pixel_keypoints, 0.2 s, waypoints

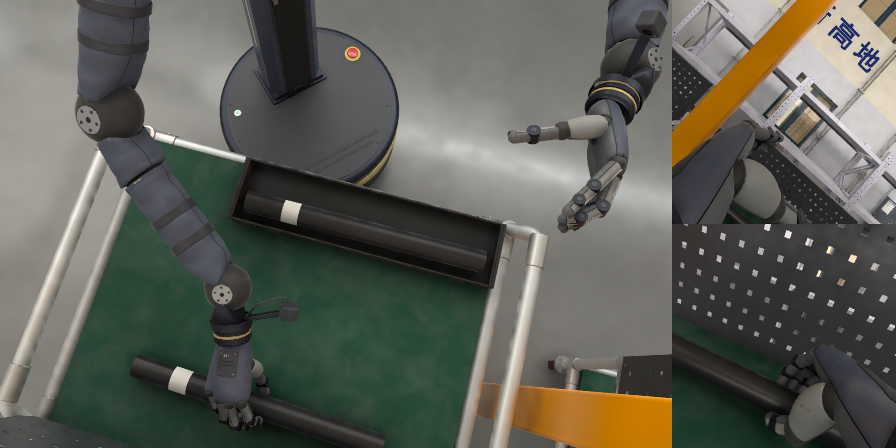R -130 303 987, 24 64 73, -23 77 -60, 34, tips 16 21 124, 21 70 125, 3 70 125, -12 69 122, -28 68 109. L 243 -60 691, -93 36 -11, -36 -80 48, 96, tips 15 12 123, 21 -106 124, 4 -106 125, -13 -107 122, -28 -104 102. Camera 1865, 0 -24 -97

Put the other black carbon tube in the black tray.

R394715479425749476418783485t501521495i499491498m500494498r500497499l500499500 L794370500
